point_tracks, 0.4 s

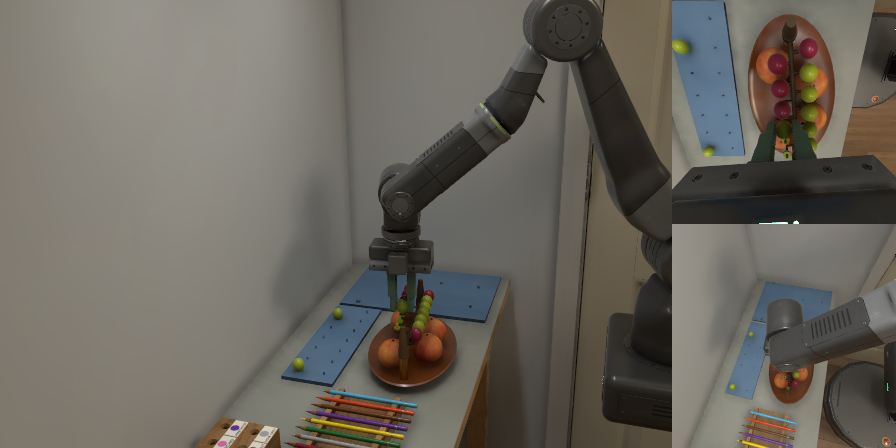R 122 147 1310, 5 94 33, 96 4 -26, 20. Camera 703, -5 -94 -34
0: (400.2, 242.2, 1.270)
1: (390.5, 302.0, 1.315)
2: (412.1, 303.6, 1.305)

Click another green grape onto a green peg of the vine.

0: (400.6, 249.4, 1.274)
1: (396.3, 309.1, 1.317)
2: (407.1, 309.9, 1.312)
